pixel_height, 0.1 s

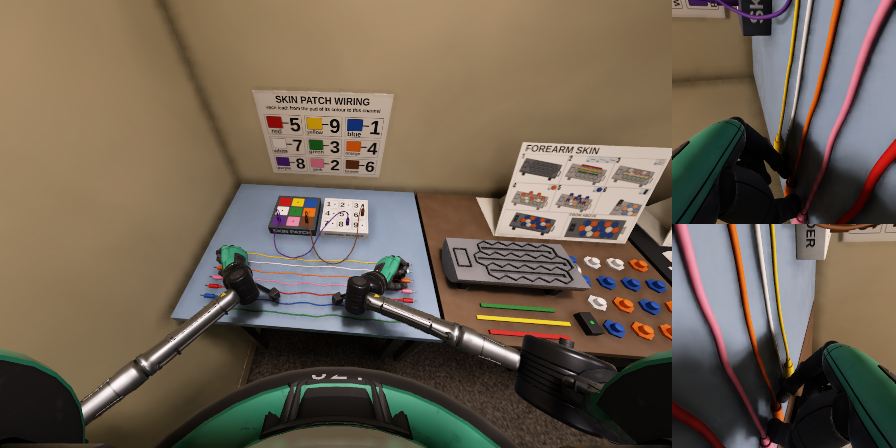R 193 606 295, 77 64 -3, 8 -5 100, 7, tips 13 31 124, 15 63 126, 6 43 74, -10 40 66, -21 39 60. L -338 607 336, -76 64 9, -7 5 -100, 7, tips 13 -31 124, 15 -63 126, 6 -43 74, -10 -40 66, -22 -39 59. Base. Head 0 49. Camera 618, 0 77 64, 100 0 0

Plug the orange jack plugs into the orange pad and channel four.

R401279010500500500501t503500501i500500500m500500500l500500499 L224267009500500500501t503501501i500500499m500500500r500500500l501500500 E500500
